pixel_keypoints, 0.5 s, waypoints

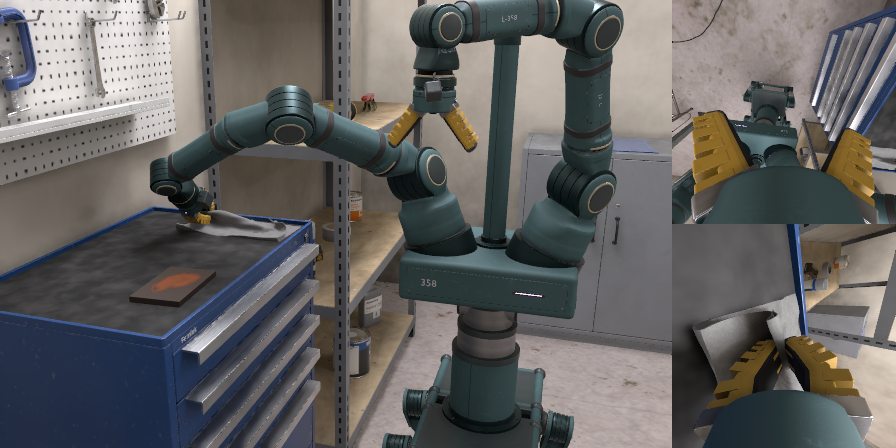R -324 -26 1675, 27 40 87, 23 -91 35, 1. L 161 -126 1134, 0 96 29, -95 -9 30, 87. Camera 604, 0 -96 -29

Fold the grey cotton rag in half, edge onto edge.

R347452506370489505372478505 L597277500562383501628389499
